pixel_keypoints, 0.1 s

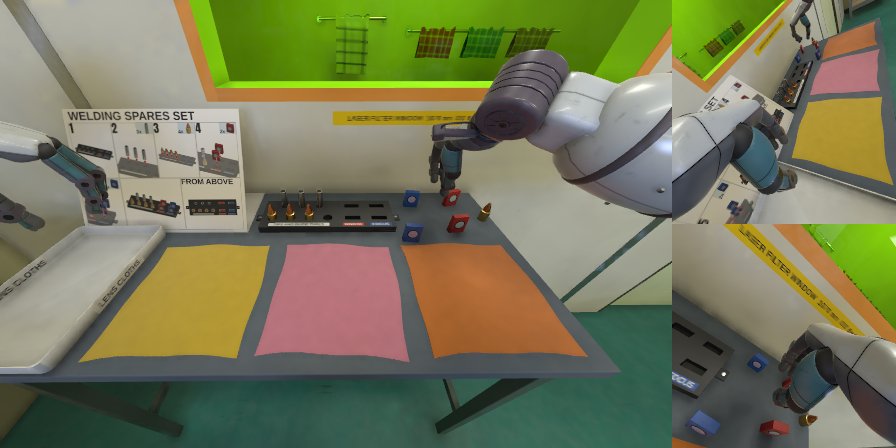R 259 -102 550, 12 69 71, 3 -72 69, 31, tips 21 32 153, 30 84 154, 6 83 154. L -446 -23 365, 0 77 64, -75 42 -51, 50, tips 21 -23 153, 30 -93 155, 5 -93 154. Base. Head 0 40. Camera 399, 0 -76 -64

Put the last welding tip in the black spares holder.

R643365503630444507624428498t500500500i500500500m500500500 L155366500195492496257465503t500500500 B500500500
